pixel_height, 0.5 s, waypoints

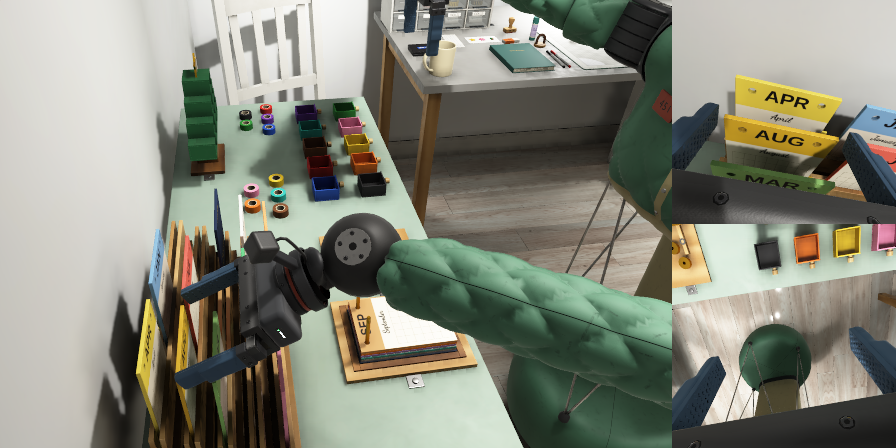R 160 370 1024, 0 100 0, -24 0 97, 110. L -154 478 408, -89 43 -15, -16 0 99, 110. Camera 684, 1 62 78, 100 -1 0

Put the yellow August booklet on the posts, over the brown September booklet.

R419036314 L186345183500500501500
